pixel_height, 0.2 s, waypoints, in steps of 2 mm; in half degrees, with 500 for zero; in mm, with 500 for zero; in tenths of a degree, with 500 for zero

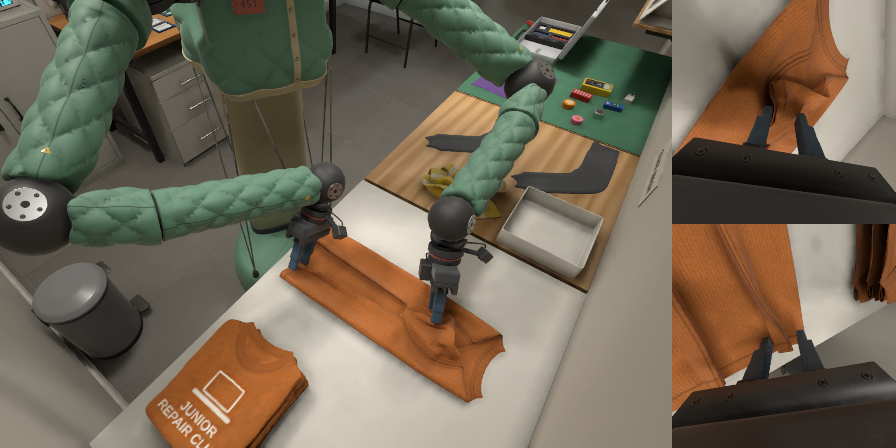R -87 752 512, -31 87 -39, -52 -50 -69, 35. L 209 740 376, -6 86 -51, -11 -51 -85, 32. Base. Camera 1586, 0 77 64, 100 0 0

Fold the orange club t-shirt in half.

R304255418506500495500 L434303425507504499504 B500500500
